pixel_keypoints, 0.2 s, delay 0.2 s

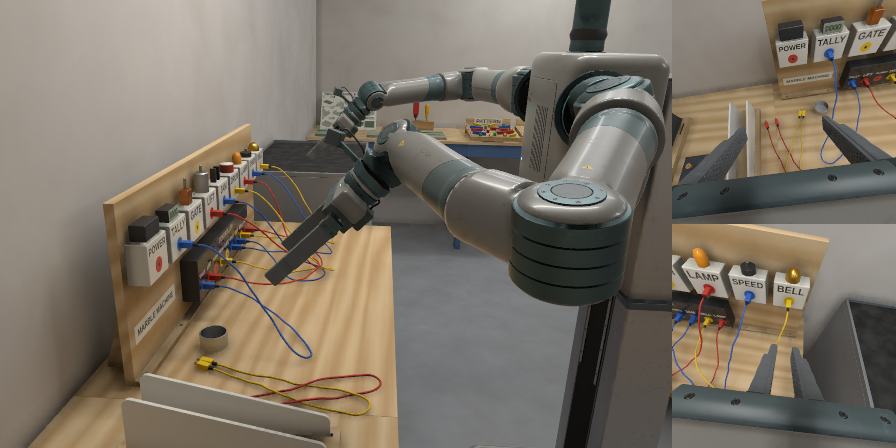R -74 -218 1689, -71 64 28, 9 -32 94, 24. L -84 55 870, -72 64 27, 9 -31 95, 128. Base. Camera 583, 1 -95 -31

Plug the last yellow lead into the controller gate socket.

R503356500 L475525532434578498420602591 B500500500
